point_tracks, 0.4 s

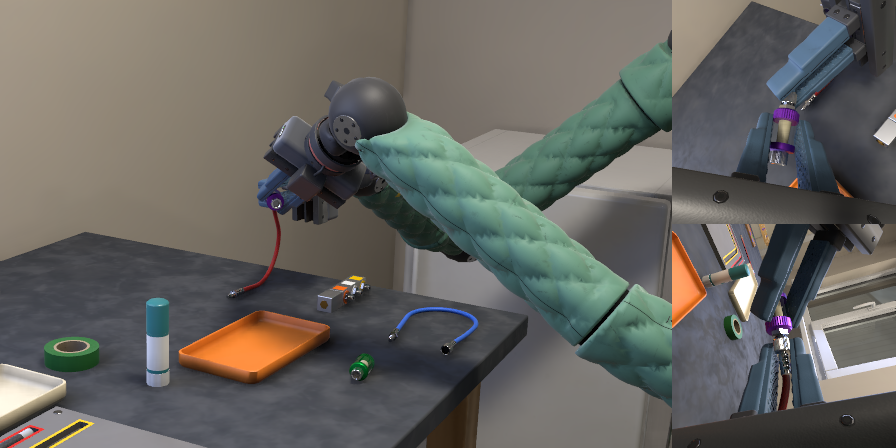R -86 -40 1451, -59 21 -78, -1 -97 -25, 12. L -75 -34 1410, -53 42 74, 79 55 26, 21. Camera 1352, 4 -96 -26
0: (324.4, 175.8, 1.544)
1: (269.1, 204.0, 1.455)
2: (268.5, 179.9, 1.447)
10: (325.5, 152.0, 1.322)
11: (288.4, 205.2, 1.416)
12: (262.3, 187.4, 1.405)

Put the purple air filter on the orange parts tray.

0: (323.0, 193.6, 1.550)
1: (268.2, 199.1, 1.453)
2: (272.6, 184.5, 1.449)
10: (325.4, 153.7, 1.322)
11: (281.1, 201.5, 1.413)
12: (268.3, 192.6, 1.407)
